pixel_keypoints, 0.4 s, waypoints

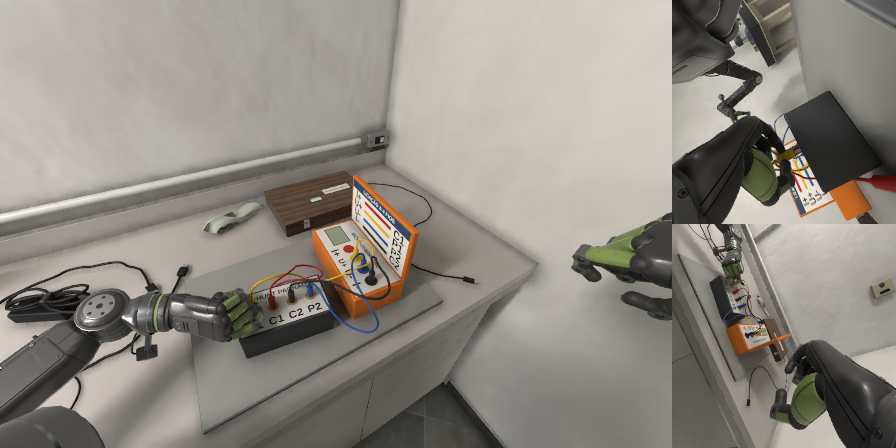R 307 72 305, 4 37 93, -79 -55 26, 14, tips 17 27 106, 17 68 108, 6 44 74, -10 40 66, -21 39 60. L -148 142 502, 65 -29 70, -74 -42 52, 1, tips 18 -35 106, 19 -56 108, 7 -45 62, -11 -43 55, -22 -42 50. Base. Camera 1438, 0 -78 -63

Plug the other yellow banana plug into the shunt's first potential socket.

R886554501782608498748577502t500500500i500500500m500500499r500500499l500500500 L357665509419608505425614511t501490496i502511493m500500500r500500500l501500500 B500500500
